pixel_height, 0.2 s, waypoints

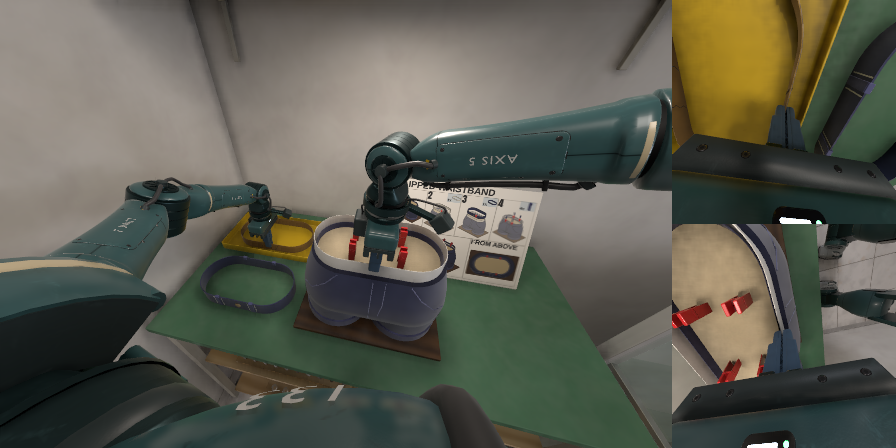R 74 335 280, -1 100 -1, -21 -1 -98, 1. L -241 570 573, 0 100 -1, -22 -1 -98, 1. Base. Head 25 40. Camera 610, 0 64 77, 100 0 0

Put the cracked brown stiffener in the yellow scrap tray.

R374264271500500500499 L268243035500500500499 B500500500 E499500
